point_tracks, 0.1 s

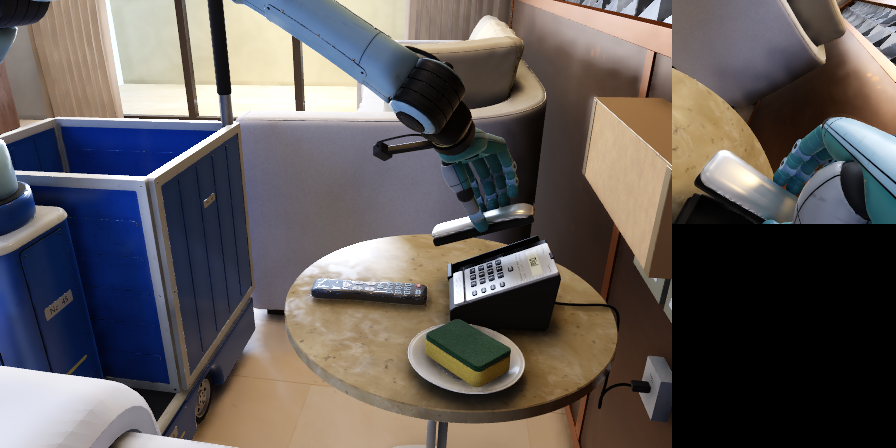R 237 -17 906, 41 86 30, 33 -44 83, 37, tips 18 27 148, 25 82 149, 5 83 149, -15 83 145, -33 79 130. Camera 1013, -2 -92 -40
0: (455.9, 145.3, 0.870)
1: (479.3, 220.1, 0.882)
2: (483.2, 205.0, 0.930)
3: (0.018, 0.027, 0.148)
4: (0.025, 0.082, 0.149)
5: (0.005, 0.083, 0.149)
6: (-0.015, 0.083, 0.145)
7: (-0.033, 0.079, 0.130)

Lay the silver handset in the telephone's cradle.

0: (463.1, 149.7, 0.855)
1: (491.7, 222.3, 0.871)
2: (489.6, 212.1, 0.909)
3: (0.018, 0.043, 0.144)
4: (0.024, 0.073, 0.147)
5: (0.005, 0.078, 0.148)
6: (-0.015, 0.081, 0.144)
